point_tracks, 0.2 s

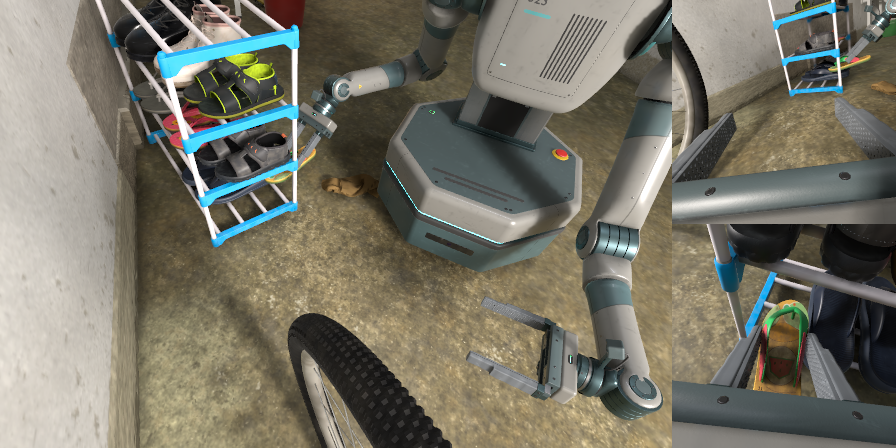R -143 -208 1127, -57 81 13, -72 -57 39, 56. L 290 208 710, -88 -36 31, 47 -59 66, 128. Camera 893, 9 -63 -77
0: (311.1, 125.0, 1.112)
1: (297.7, 163.2, 1.112)
2: (281.6, 151.2, 1.142)
10: (544.8, 356.4, 0.673)
11: (487.6, 300.6, 0.758)
12: (472.7, 359.2, 0.661)

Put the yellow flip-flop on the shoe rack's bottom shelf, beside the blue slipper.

0: (301.3, 139.2, 1.113)
1: (285.7, 176.0, 1.105)
2: (270.4, 163.6, 1.135)
10: (544.8, 356.4, 0.673)
11: (487.6, 300.7, 0.759)
12: (472.6, 359.2, 0.661)
